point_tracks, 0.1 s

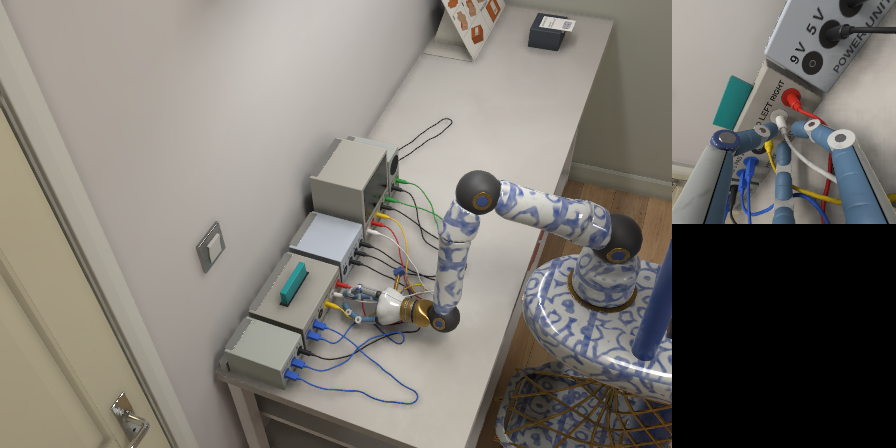R 35 189 1814, -88 -12 46, 23 73 64, 19, tips 0 -16 147, 16 9 147, -15 9 147. Base. Camera 2287, -8 -70 -71
0: (392.4, 306.2, 1.759)
1: (347.0, 292.8, 1.802)
2: (350.4, 303.0, 1.826)
3: (0.000, -0.016, 0.147)
4: (0.016, 0.009, 0.147)
5: (-0.015, 0.009, 0.147)
base: (0.000, 0.000, 0.000)

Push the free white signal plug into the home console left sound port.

0: (392.6, 306.3, 1.760)
1: (347.6, 294.1, 1.806)
2: (350.2, 301.9, 1.825)
3: (0.000, -0.011, 0.147)
4: (0.011, 0.006, 0.147)
5: (-0.010, 0.007, 0.147)
